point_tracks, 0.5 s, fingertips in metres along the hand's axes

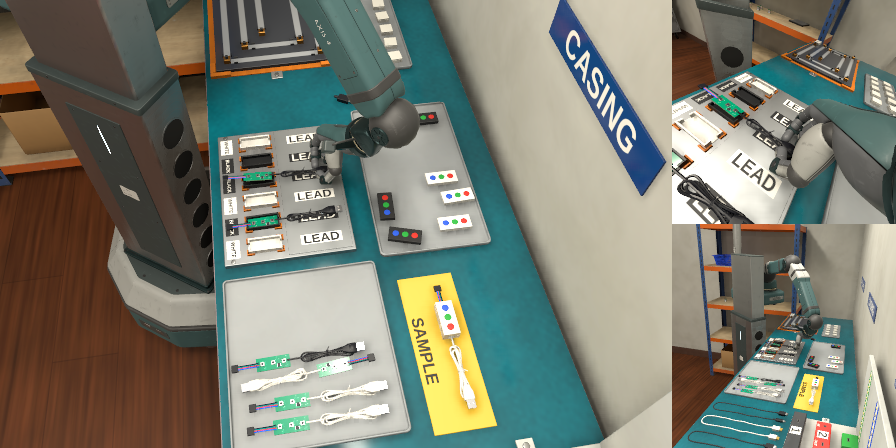R -35 -90 1077, -36 69 63, -31 -72 62, 4, tips 18 33 106, 18 59 108, 7 45 64. Base. Camera 846, -1 -57 -82
0: (339.4, 120.8, 1.002)
1: (317.5, 177.8, 1.070)
2: (313.7, 169.0, 1.085)
3 thumb: (0.018, 0.033, 0.106)
4 index: (0.018, 0.059, 0.108)
5 middle: (0.007, 0.045, 0.064)
base: (0.000, 0.000, 0.000)

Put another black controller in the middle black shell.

0: (339.4, 118.3, 0.997)
1: (317.2, 175.0, 1.067)
2: (313.9, 167.5, 1.079)
3 thumb: (0.018, 0.036, 0.104)
4 index: (0.018, 0.056, 0.107)
